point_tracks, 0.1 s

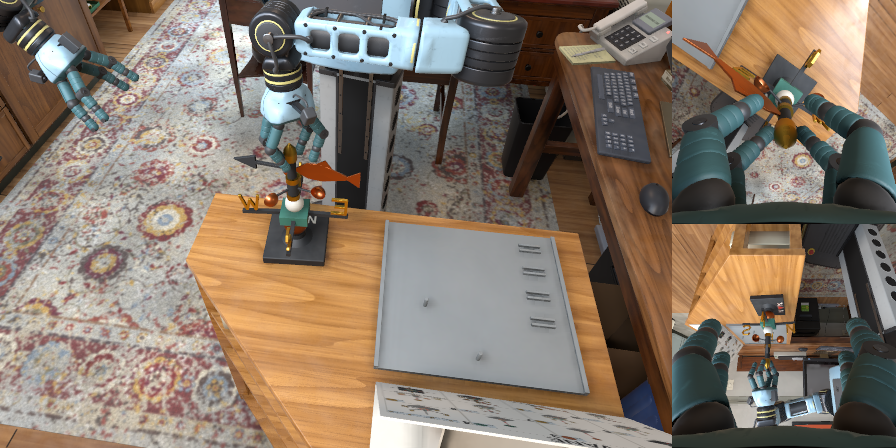R -423 -236 888, 63 57 52, 13 -74 65, 112, tips 19 -66 131, 19 66 131, -19 66 131, -19 -66 131. L -73 -121 830, 6 74 67, -87 36 -33, 36, tips 19 26 131, 19 -26 131, -19 -16 133, -19 20 133. Base. Camera 1584, 1 -66 -75
0: (51.3, 49.7, 0.825)
1: (95.2, 119.1, 0.845)
2: (126.2, 79.3, 0.931)
3: (0.019, -0.066, 0.131)
4: (0.019, 0.066, 0.131)
5: (-0.019, 0.066, 0.131)
6: (-0.019, -0.066, 0.131)
10: (284.8, 91.1, 0.751)
11: (279.2, 159.4, 0.821)
12: (307.9, 149.3, 0.840)
13: (0.019, 0.026, 0.131)
14: (0.019, -0.026, 0.131)
15: (-0.019, -0.016, 0.133)
16: (-0.019, 0.020, 0.133)
base: (0.000, 0.000, 0.000)

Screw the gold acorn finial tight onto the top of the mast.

0: (51.1, 49.5, 0.826)
1: (95.0, 119.0, 0.845)
2: (126.1, 79.2, 0.931)
10: (284.1, 91.1, 0.751)
11: (274.0, 156.5, 0.827)
12: (305.5, 153.7, 0.832)
15: (-0.019, -0.006, 0.129)
16: (-0.019, 0.009, 0.130)
